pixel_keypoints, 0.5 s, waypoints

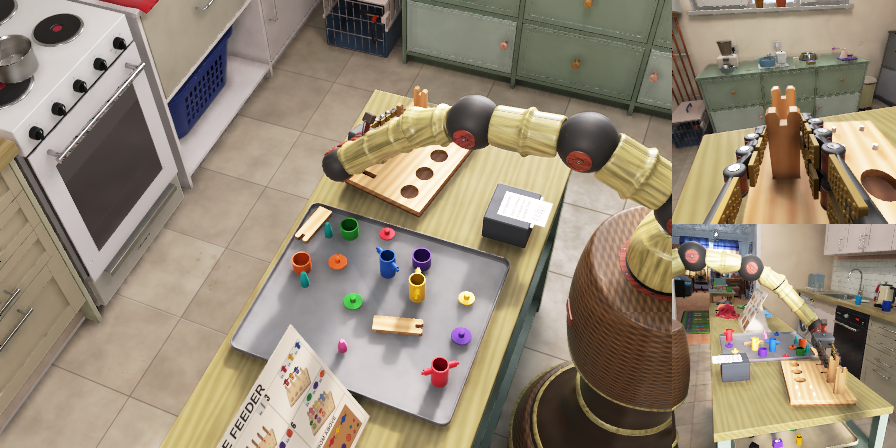R 166 -278 2112, 57 -49 66, 82 41 -40, 36. Base. Camera 1580, -7 -63 -77

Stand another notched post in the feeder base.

R539376506556343505571353507 B500500500
